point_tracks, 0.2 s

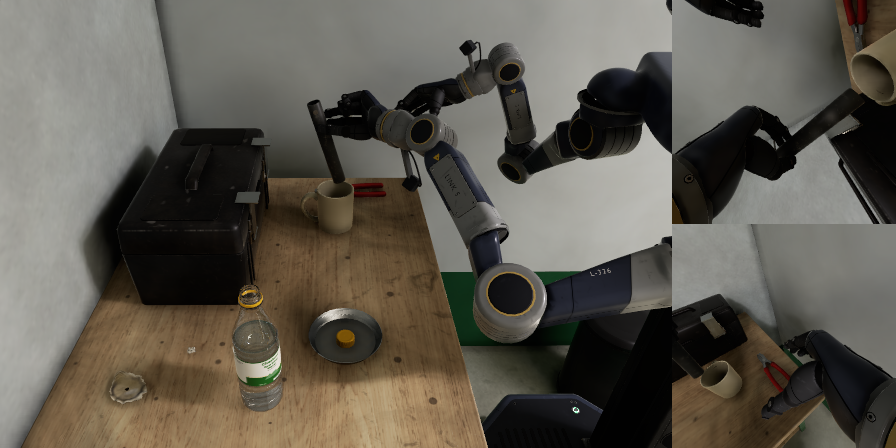R 165 -223 1165, -56 83 5, -61 -45 65, 96, tips 15 -10 124, 21 103 125, 4 103 125, -12 104 121, -28 103 103. L -22 -194 1000, -98 0 21, -18 56 -81, 20, tips 15 -28 124, 23 -63 125, 6 -63 125, -10 -42 56, -22 -42 50. Camera 663, 0 -82 -57
0: (439.0, 78.9, 1.159)
1: (427.3, 132.3, 1.127)
2: (391.0, 115.6, 1.203)
3: (0.015, -0.010, 0.124)
4: (0.021, 0.103, 0.125)
5: (0.004, 0.103, 0.125)
6: (-0.012, 0.104, 0.121)
7: (-0.028, 0.103, 0.103)
10: (385.8, 120.5, 0.975)
11: (321.8, 127.1, 0.984)
12: (325.8, 118.6, 1.017)
13: (0.015, -0.028, 0.124)
14: (0.023, -0.063, 0.125)
15: (0.006, -0.063, 0.125)
16: (-0.010, -0.042, 0.056)
17: (-0.022, -0.042, 0.050)

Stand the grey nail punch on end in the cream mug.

0: (439.0, 78.9, 1.159)
1: (427.3, 132.3, 1.127)
2: (391.0, 115.6, 1.202)
10: (382.8, 118.3, 0.994)
11: (320.5, 121.3, 1.007)
12: (323.1, 116.2, 1.028)
13: (0.018, -0.057, 0.112)
14: (0.022, -0.048, 0.120)
15: (0.005, -0.048, 0.119)
16: (-0.011, -0.043, 0.056)
17: (-0.021, -0.041, 0.051)
